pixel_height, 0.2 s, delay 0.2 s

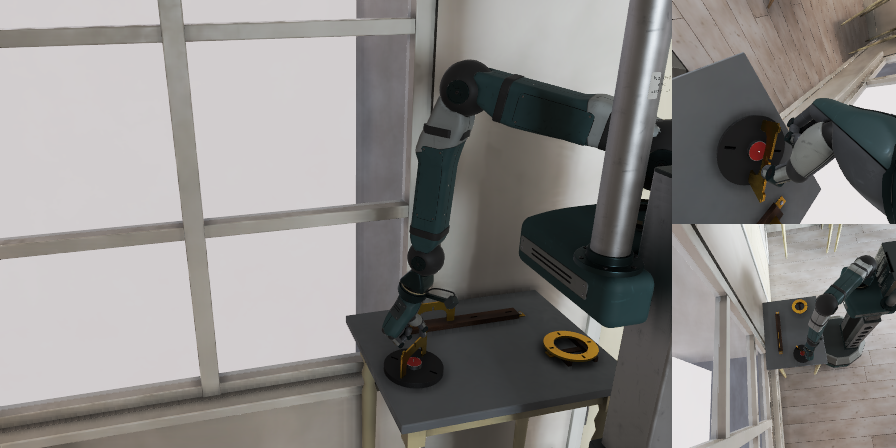R 157 770 1175, 32 85 42, -84 46 -29, 12, tips 15 10 124, 20 36 70, 6 37 69. Camera 863, 0 38 93, 100 1 0

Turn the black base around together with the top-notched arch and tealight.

R409342090503467489499t500500500i500500500m500501499
